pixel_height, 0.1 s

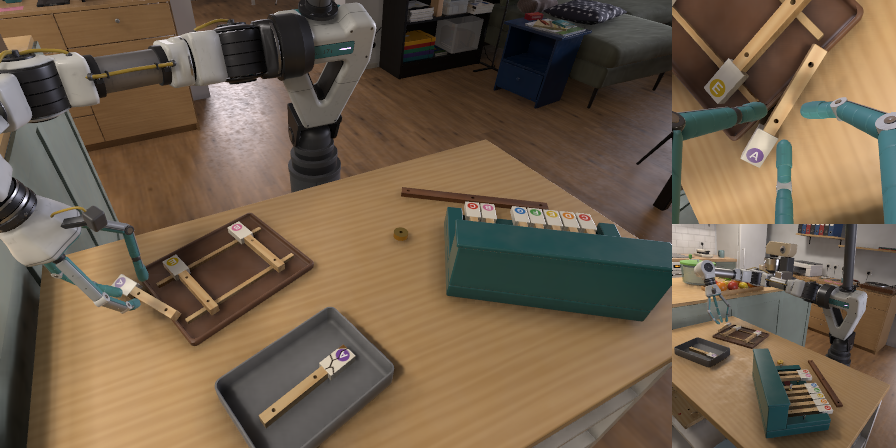R -317 485 416, 25 94 24, -49 33 -81, 36, tips 0 -25 199, 21 12 200, -21 12 199. Base. Camera 536, 0 65 76, 100 0 0

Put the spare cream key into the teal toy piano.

R137296031501501500499t500500500i500500500m500500500 B500500500
